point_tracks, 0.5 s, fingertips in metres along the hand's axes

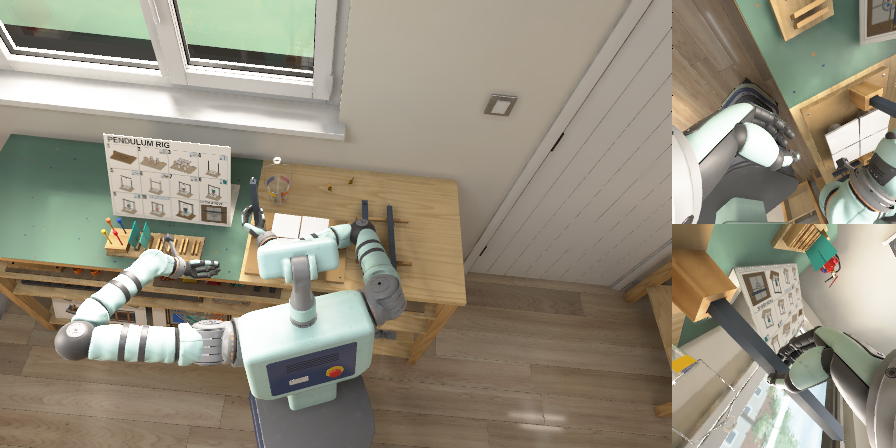R -262 -46 1562, 7 -85 52, -100 -8 1, 14, tips 13 26 105, 20 53 105, 5 52 106. L -370 131 1474, 93 -14 33, 19 -58 -79, 15, tips 12 -25 104, 20 -53 105, 5 -53 105. Base. Camera 1486, 7 -53 -84
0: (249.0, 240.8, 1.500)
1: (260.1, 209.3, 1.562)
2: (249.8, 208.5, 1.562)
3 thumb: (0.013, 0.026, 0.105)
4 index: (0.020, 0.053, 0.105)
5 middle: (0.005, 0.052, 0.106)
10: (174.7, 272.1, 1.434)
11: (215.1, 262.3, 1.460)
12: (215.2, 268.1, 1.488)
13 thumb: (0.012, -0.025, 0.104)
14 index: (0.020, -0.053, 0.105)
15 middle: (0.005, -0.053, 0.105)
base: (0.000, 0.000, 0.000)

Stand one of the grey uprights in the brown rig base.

0: (249.1, 241.5, 1.505)
1: (261.1, 210.2, 1.567)
2: (248.9, 209.3, 1.568)
3 thumb: (0.013, 0.023, 0.105)
4 index: (0.020, 0.057, 0.105)
5 middle: (0.005, 0.056, 0.106)
10: (174.6, 272.1, 1.434)
11: (215.1, 262.3, 1.460)
12: (215.2, 268.1, 1.488)
13 thumb: (0.012, -0.026, 0.104)
15 middle: (0.005, -0.054, 0.105)
